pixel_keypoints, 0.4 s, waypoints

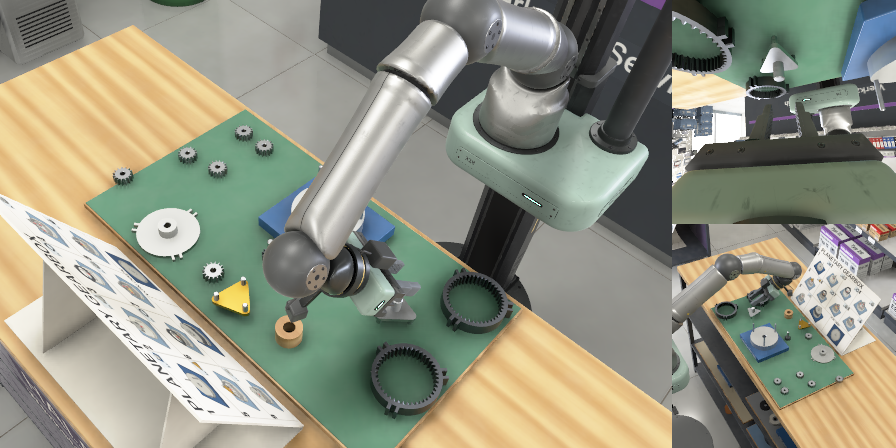R 94 76 944, 63 13 77, -49 -70 52, 32. Camera 866, 8 -64 -76

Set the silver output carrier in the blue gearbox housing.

R503591510572605502551565502
